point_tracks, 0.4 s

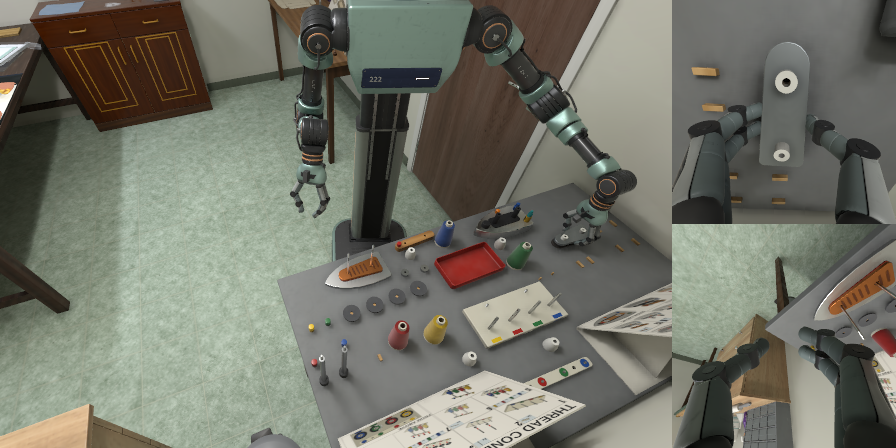R -82 -43 1029, -10 89 44, 94 23 -26, 32, tips 0 -25 145, 12 24 147, -12 24 147. L 812 36 1158, 1 65 76, -37 -70 61, 42, tips 0 30 145, 12 -29 146, -12 -31 147. Base. Camera 942, 0 -65 -76
0: (310.7, 170.8, 0.977)
1: (300.3, 206.9, 1.036)
2: (316.0, 210.7, 1.023)
3: (0.000, -0.025, 0.145)
4: (0.012, 0.024, 0.147)
5: (-0.012, 0.024, 0.147)
10: (592.8, 209.6, 1.068)
11: (565.7, 227.2, 1.177)
12: (580.1, 240.3, 1.140)
13: (0.000, 0.030, 0.145)
14: (0.012, -0.029, 0.146)
15: (-0.012, -0.031, 0.147)
base: (0.000, 0.000, 0.000)

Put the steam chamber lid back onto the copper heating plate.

0: (310.4, 170.7, 0.977)
1: (300.1, 206.8, 1.037)
2: (315.9, 210.6, 1.023)
3: (0.000, -0.026, 0.145)
10: (606.7, 193.1, 1.013)
11: (578.7, 214.6, 1.118)
12: (590.5, 224.8, 1.089)
13: (0.000, -0.002, 0.132)
14: (0.012, -0.004, 0.138)
15: (-0.012, -0.003, 0.138)
